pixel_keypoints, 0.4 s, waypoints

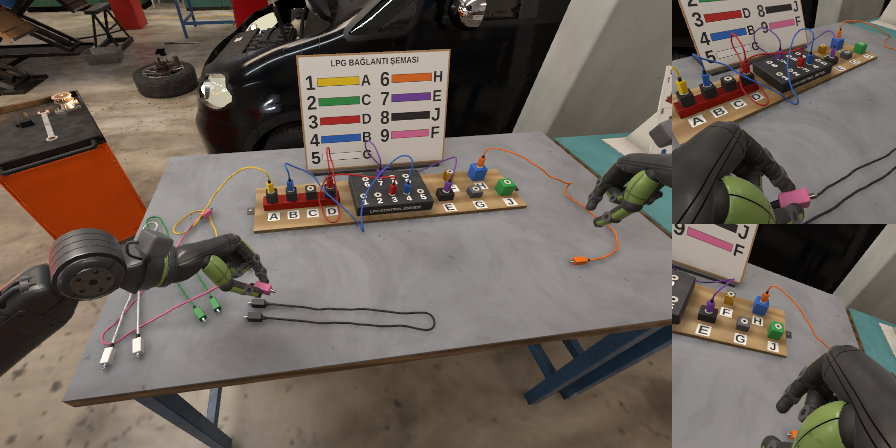R 425 -21 497, -17 66 73, 24 -69 68, 12, tips 15 28 124, 15 66 125, 6 44 74, -10 40 66, -21 39 60. L -126 99 498, 61 66 43, -26 69 -68, 1, tips 15 -35 124, 16 -58 125, 7 -45 63, -11 -43 56, -22 -42 51. Base. Head 4 45. Camera 1376, 0 -70 -71

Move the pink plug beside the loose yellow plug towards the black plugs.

R829387500762489503757471496t500500500i499501500m500500500r500501500l500500500 L382581531433655523438642516t504471487i505529485r500500500l500500500 B500500500 E499500
